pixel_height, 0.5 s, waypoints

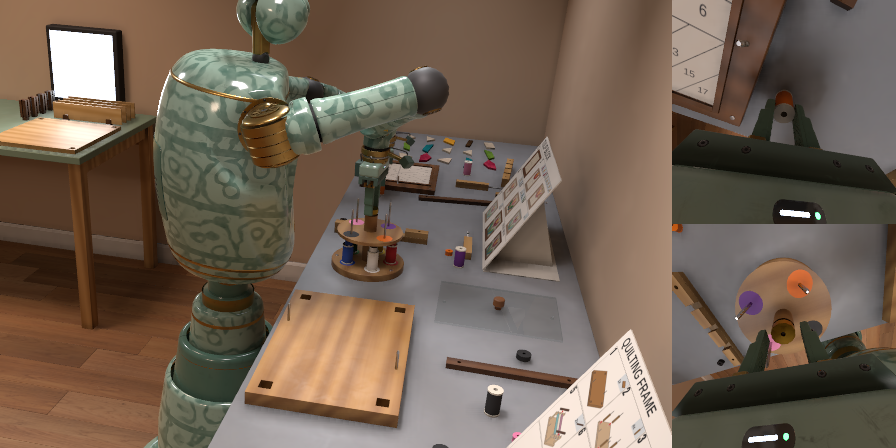R 125 619 1638, 1 100 -1, -31 0 -95, 44. L 191 732 2183, 0 100 0, 4 0 -100, 25. Base. Camera 778, 2 38 93, 100 -6 0

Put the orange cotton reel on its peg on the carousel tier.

R371206159498375501500 L380180045500500500497 B500500500
